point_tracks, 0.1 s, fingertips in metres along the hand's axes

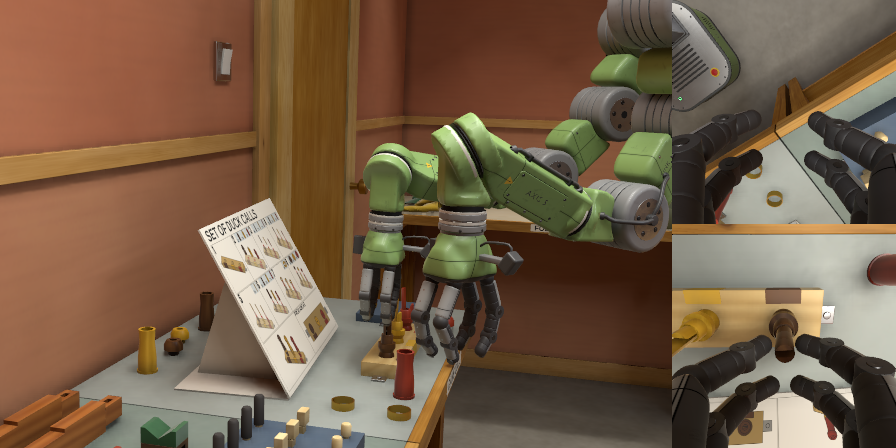R 75 157 1467, -7 99 16, -24 14 -96, 18, tips 19 -17 147, 18 17 147, -18 13 144, -18 -12 144. L 156 157 1081, -2 99 16, -77 8 -63, 36, tips 18 26 146, 18 -26 147, -18 -26 147, -18 26 147. Base. Camera 1301, 3 -99 -15
0: (382.9, 245.6, 1.448)
1: (379.7, 310.2, 1.485)
2: (375.5, 315.4, 1.449)
3 thumb: (0.019, -0.017, 0.147)
4 index: (0.018, 0.017, 0.147)
5 middle: (-0.018, 0.013, 0.144)
6 ring: (-0.018, -0.012, 0.144)
10: (459.9, 253.6, 1.062)
11: (440.5, 348.7, 1.063)
12: (469.9, 341.1, 1.098)
13 thumb: (0.018, 0.026, 0.146)
14 index: (0.018, -0.026, 0.147)
15 middle: (-0.018, -0.026, 0.147)
16 ring: (-0.018, 0.026, 0.147)
base: (0.000, 0.000, 0.000)

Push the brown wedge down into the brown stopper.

0: (382.7, 240.3, 1.446)
1: (379.5, 305.1, 1.484)
2: (375.6, 310.3, 1.447)
3 thumb: (0.019, -0.018, 0.147)
5 middle: (-0.018, 0.016, 0.146)
6 ring: (-0.018, -0.016, 0.146)
10: (460.0, 253.6, 1.062)
11: (440.6, 348.6, 1.063)
12: (469.9, 341.1, 1.098)
15 middle: (-0.018, -0.025, 0.147)
